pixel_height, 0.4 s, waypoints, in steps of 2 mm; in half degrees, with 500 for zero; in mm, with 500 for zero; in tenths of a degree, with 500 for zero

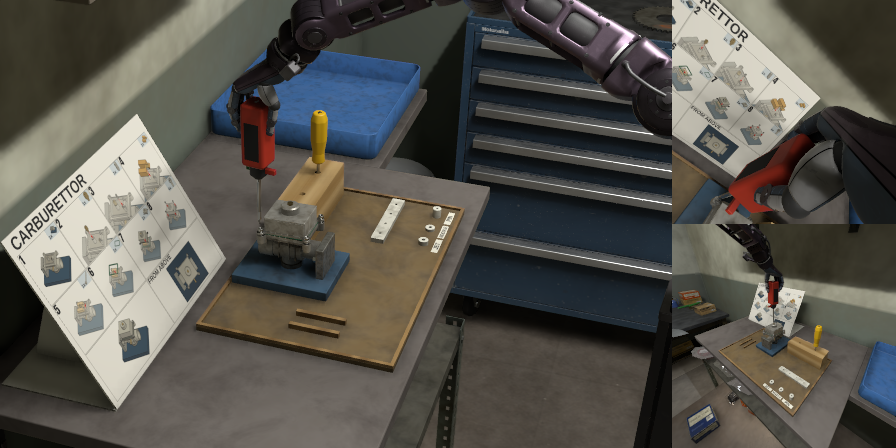R -117 797 1577, 3 100 -2, -94 3 33, 35, tips 16 14 104, 17 62 105, 4 61 105, -10 60 103, -23 58 92. Base. Camera 2002, 1 53 85, 100 -1 0

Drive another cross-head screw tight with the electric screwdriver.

R256131597501501499485t498543481i500474491m501487496r501493498l500500500
